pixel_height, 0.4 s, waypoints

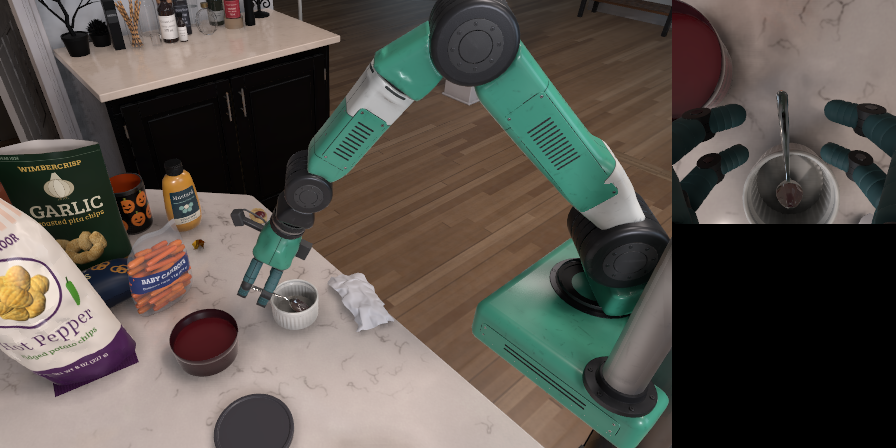R -143 635 652, -40 91 8, 18 0 98, 54, tips 18 -33 136, 18 36 140, -18 36 140, -18 -36 140. Camera 710, 0 61 79, 100 0 0

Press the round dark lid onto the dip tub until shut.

R255284111501486506573t500460510i500538506m500537506r500463506
